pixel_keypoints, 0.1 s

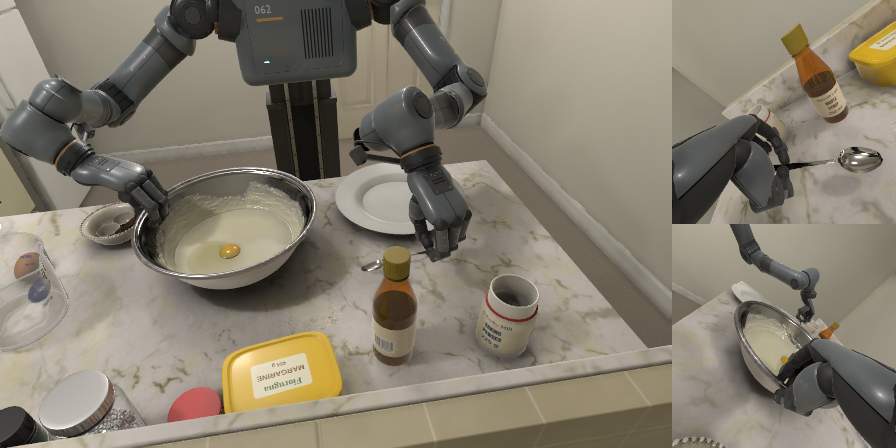R -335 -18 762, 27 78 56, 94 -10 -31, 6, tips 17 41 123, 25 63 125, 6 64 124, -14 66 121. L 154 47 664, 9 83 55, -43 -47 77, 0, tips 16 -34 108, 24 -51 109, 6 -44 65, -13 -42 58. Camera 519, -6 -79 -61

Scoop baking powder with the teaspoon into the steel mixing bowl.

R280398500312485498321483501t501505498i500495499m500498500r500499500 L601425473594524476602533475t502496498i500503498m500500500r500500500
